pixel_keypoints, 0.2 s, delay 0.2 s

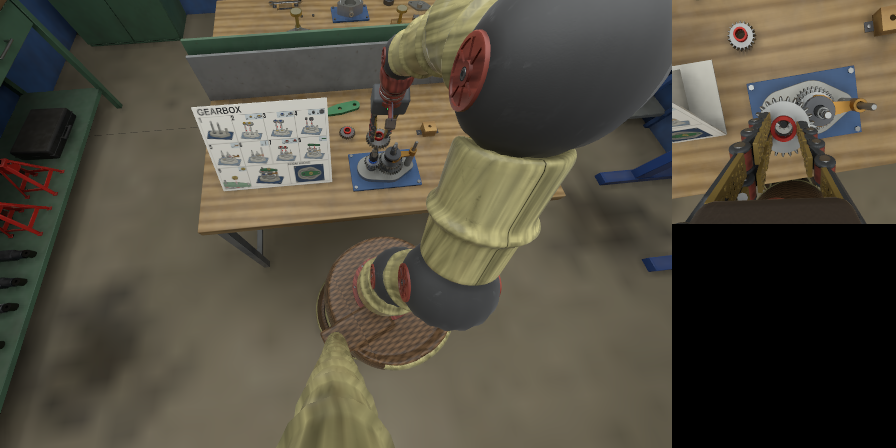R 138 -289 773, 1 19 98, 100 1 -1, 30. Camera 841, 0 -36 -93

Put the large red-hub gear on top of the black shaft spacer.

R549332520539367516544367517
